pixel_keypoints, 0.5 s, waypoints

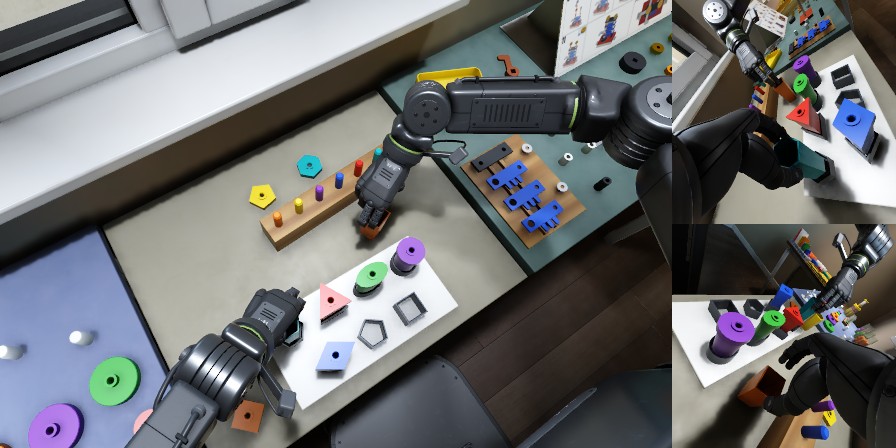R 77 -25 734, -5 37 93, -59 74 -33, 47, tips 13 9 104, 20 69 105, 5 69 105, -8 34 55, -17 33 50. L -78 152 633, -5 37 93, -46 82 -35, 36, tips 13 -15 104, 19 -64 105, 5 -64 105, -9 -36 47, -18 -35 43. Base. Camera 1535, 5 -37 -93

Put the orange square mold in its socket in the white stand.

R549440542547467534529503538t500505500i500495500m500495500r500500499l499500500 L445631560443667555456633545t502482496i500507499m500508498r501501500l500500501 B500500500
